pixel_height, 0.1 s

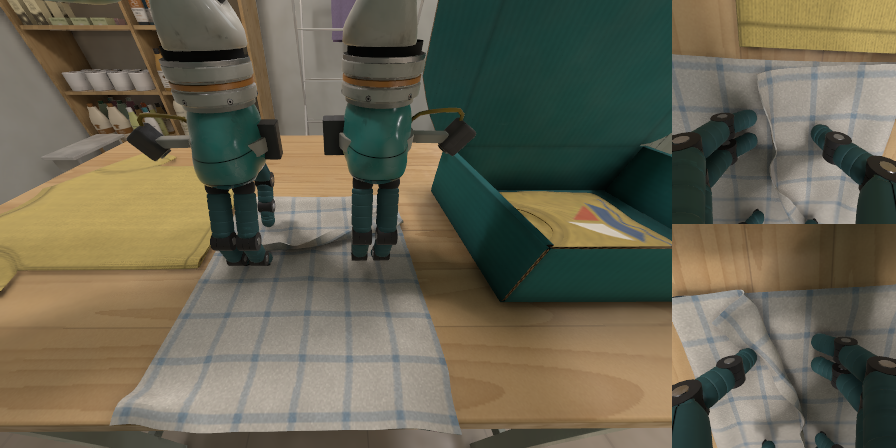R 37 185 210, 1 100 4, -1 4 -100, 48, tips 0 -33 146, 12 32 147, -12 32 147. L -92 187 203, 0 100 3, 1 -3 100, 48, tips 0 33 145, 12 -32 147, -12 -32 147. Base. Head 0 40. Camera 209, 0 64 77, 100 0 0

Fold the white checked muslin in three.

R364230023496500500501t500500500i500500500m500501500 L260235021497500500501t500500500i500500500m500500500
